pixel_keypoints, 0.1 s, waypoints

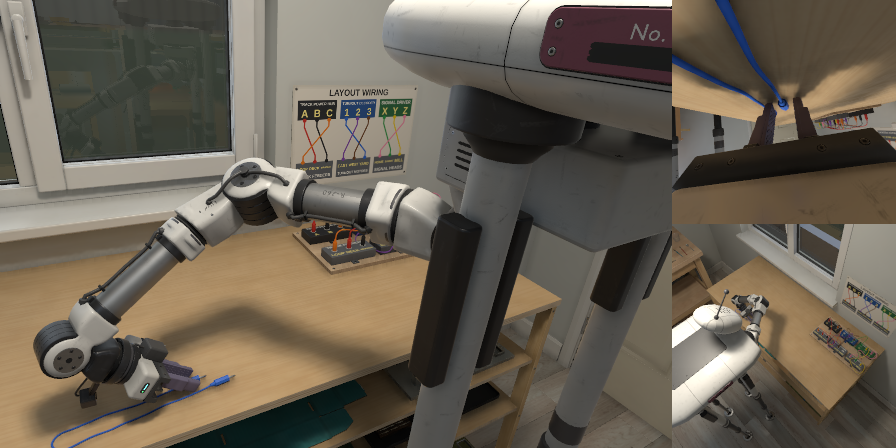R -264 276 801, 57 43 70, -59 -37 72, 26. Base. Camera 616, 7 -91 -41

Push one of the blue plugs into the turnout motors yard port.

R292707501354735512350724489 B500500500
